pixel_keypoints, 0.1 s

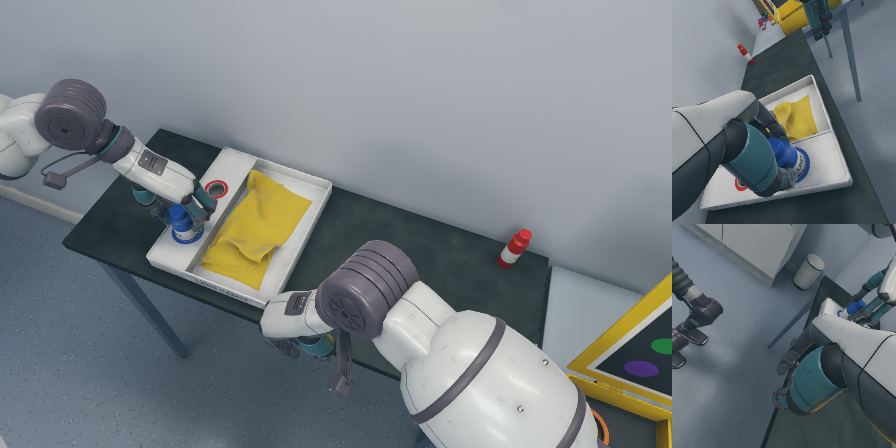R -45 195 686, 14 60 78, -92 -22 34, 21, tips 21 37 153, 30 79 155, 6 79 155. L -290 -9 831, -4 55 83, -99 -13 4, 33, tips 21 -32 153, 30 -87 154, 5 -84 154. Base. Camera 777, 4 -55 -84

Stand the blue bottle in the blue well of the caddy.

R453636500483694499458679501t500499499i500501500m500500500 L328434506336492505356495505t501497500i500503500m500501500 B500500500
